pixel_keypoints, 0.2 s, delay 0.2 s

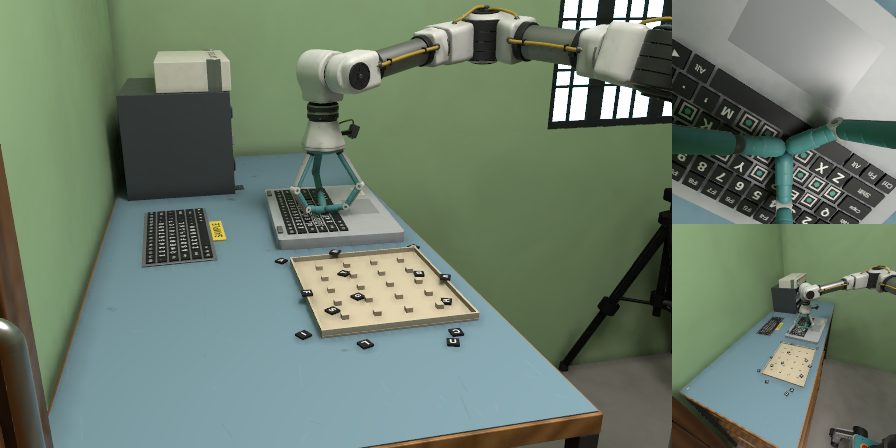R -23 -4 1280, 0 95 32, 23 31 -92, 2, tips 0 -6 167, 7 4 167, -7 4 167. Base. Camera 415, 0 -95 -33

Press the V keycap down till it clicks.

R488417504487503502489507506t500502501i497498499m503498499 B500500500
